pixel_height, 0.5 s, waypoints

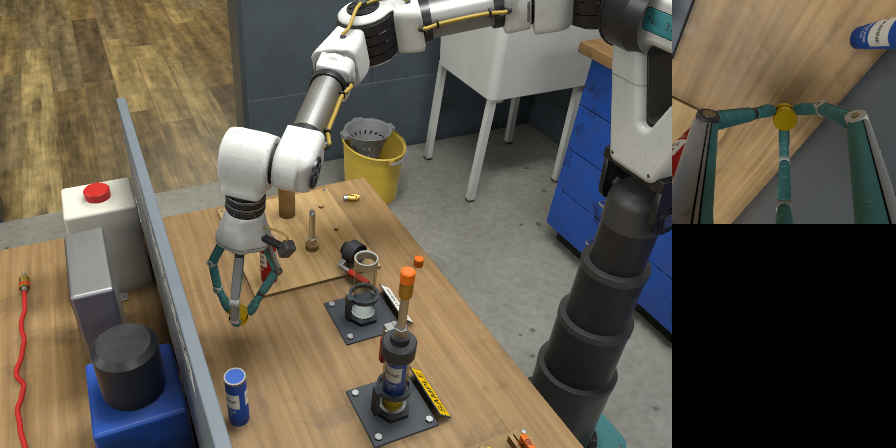R -144 741 744, -10 99 -6, -88 -12 -46, 27, tips 0 -19 199, 17 10 199, -18 11 199. Base. Camera 804, 1 60 80, 100 -2 0

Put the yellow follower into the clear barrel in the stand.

R295266139500466499485t500512496i483491494m516490494 B500500500
